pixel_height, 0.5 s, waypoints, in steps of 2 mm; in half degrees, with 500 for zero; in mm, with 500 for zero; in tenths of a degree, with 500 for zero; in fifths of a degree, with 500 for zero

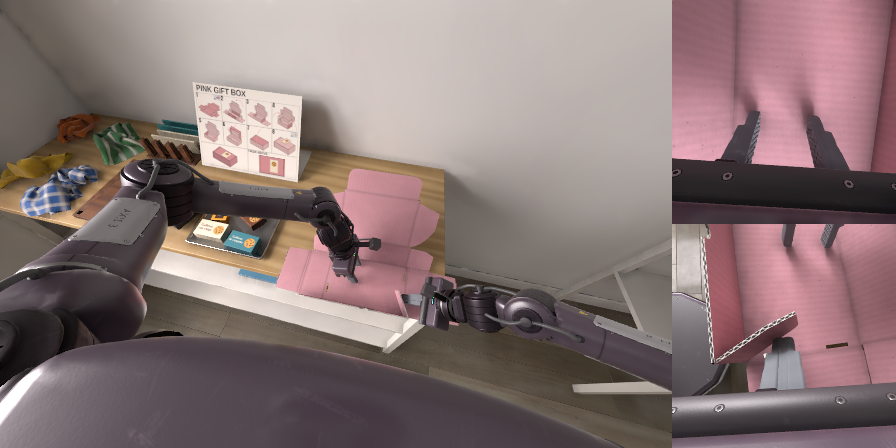R 189 650 210, -48 80 36, 28 -25 93, 0. L 57 676 301, 30 95 -7, -22 0 -97, 46. Base. Head 12 55. Camera 1554, 0 82 57, 100 0 0

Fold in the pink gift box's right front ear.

R390305446497499499500 L354272434500500500501 B500500500
